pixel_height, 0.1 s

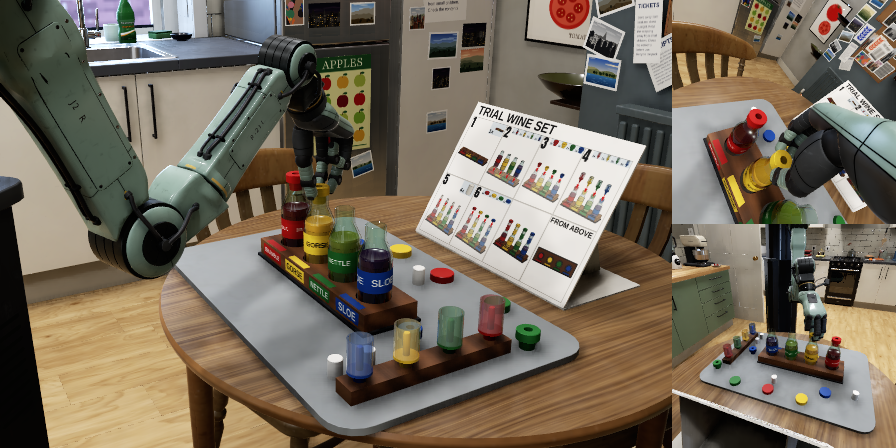R -29 393 1243, 0 100 0, 48 0 88, 25, tips 20 34 148, 30 78 150, 8 78 150, -13 52 67. Base. Camera 576, 0 35 94, 100 0 0

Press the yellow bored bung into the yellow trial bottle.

R318185183500500500486t501512497i499494498m500494498r500499500 B500500500
